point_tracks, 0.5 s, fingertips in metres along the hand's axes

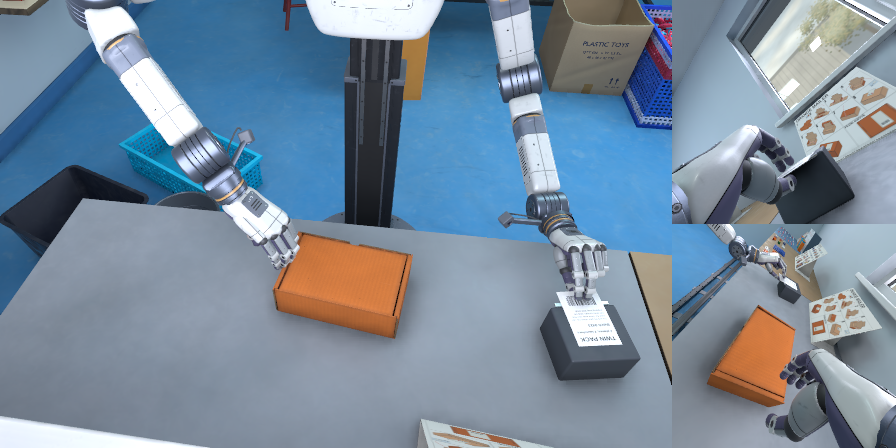R -120 42 920, -1 67 74, 90 33 -28, 52, tips 15 13 124, 21 80 125, 4 80 125, -13 81 122, -27 83 109. L 455 129 917, 5 97 -24, -1 25 97, 11, tips 15 -33 125, 24 -60 126, 6 -59 126, -10 -40 67, -21 -39 60. Base. Camera 1608, -1 -68 -74
0: (264.8, 200.8, 0.831)
1: (254.8, 239.1, 0.930)
2: (287.9, 252.0, 0.910)
3 thumb: (0.015, 0.013, 0.124)
4 index: (0.021, 0.080, 0.125)
5 middle: (0.004, 0.080, 0.125)
6 ring: (-0.013, 0.081, 0.122)
7 little: (-0.027, 0.083, 0.109)
10: (567.4, 229.9, 0.946)
11: (573.9, 292.9, 0.932)
12: (582.0, 291.1, 0.902)
13 thumb: (0.015, -0.033, 0.125)
14 index: (0.024, -0.060, 0.126)
15 middle: (0.006, -0.059, 0.126)
16 ring: (-0.010, -0.040, 0.067)
17 little: (-0.021, -0.039, 0.060)
base: (0.000, 0.000, 0.000)

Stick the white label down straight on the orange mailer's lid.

0: (264.8, 200.7, 0.831)
1: (254.7, 239.0, 0.931)
2: (288.0, 252.1, 0.910)
5 middle: (0.004, 0.081, 0.125)
6 ring: (-0.013, 0.080, 0.122)
10: (567.4, 229.8, 0.946)
11: (575.2, 292.6, 0.927)
12: (580.5, 291.4, 0.907)
13 thumb: (0.015, -0.041, 0.125)
14 index: (0.024, -0.053, 0.125)
15 middle: (0.006, -0.052, 0.125)
16 ring: (-0.010, -0.040, 0.066)
